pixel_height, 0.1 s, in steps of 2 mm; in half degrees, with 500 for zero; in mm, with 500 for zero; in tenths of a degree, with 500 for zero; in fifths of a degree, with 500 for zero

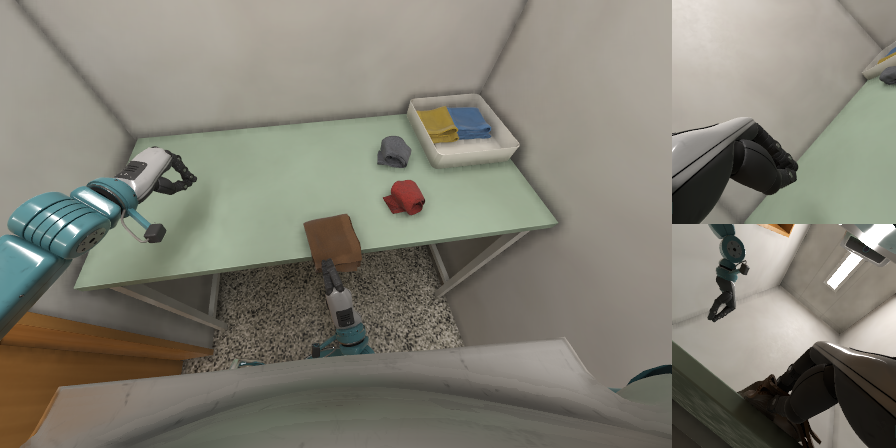R -19 529 214, -25 13 96, -4 -99 13, 5, tips 16 31 125, 21 50 126, 9 51 126. L -312 382 351, 8 86 51, -12 52 -85, 0, tips 14 -40 123, 22 -48 125, 4 -49 125. Base. Head -5 58. Camera 1350, 0 85 53, 100 0 0

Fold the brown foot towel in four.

R329269411496499499495t504536485i497476488m497487493 L187178484t501498499i500498500m500500500 B500500500
